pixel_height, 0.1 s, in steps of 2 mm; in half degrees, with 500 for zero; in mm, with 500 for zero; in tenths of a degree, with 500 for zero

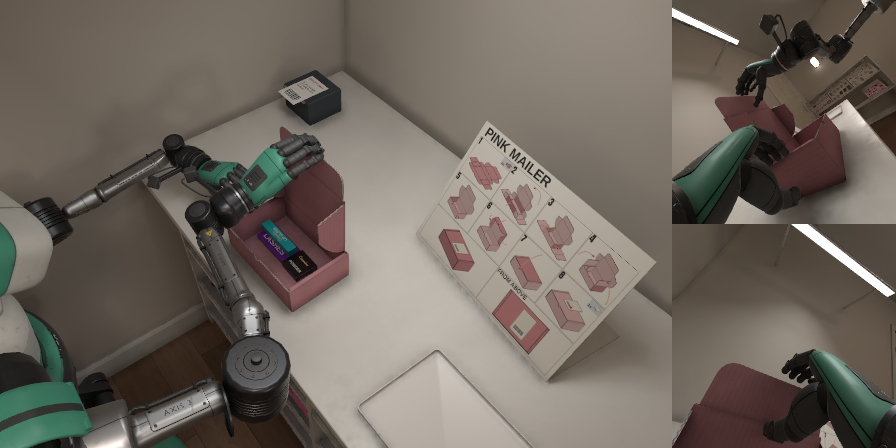R -84 757 840, 66 42 63, 45 -88 12, 72, tips 15 4 125, 21 91 126, 4 91 126, -13 91 122, -28 92 108. L -229 959 902, 60 68 -43, -55 74 40, 46, tips 15 -17 125, 21 -77 125, 4 -79 125, -12 -78 122, -27 -80 109. Base. Camera 1820, -2 75 66, 100 2 0

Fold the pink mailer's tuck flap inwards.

R307160524503501496494t500503500i500497500m500495500r500495500l500494501 L244212425501500503485t500500500i500505500m501511499r500500500l500500500 B500500500
